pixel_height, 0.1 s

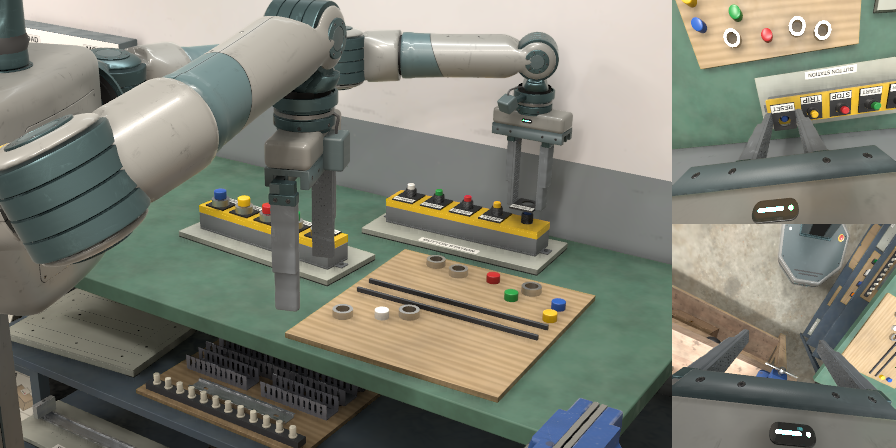R -34 508 1100, 0 100 0, 25 0 97, 128. L 334 716 1845, 0 100 0, -84 0 54, 42. Base. Camera 820, 0 38 92, 100 0 0

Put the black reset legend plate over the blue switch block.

R306270311500500500500 L526201101500500500490 B500500500
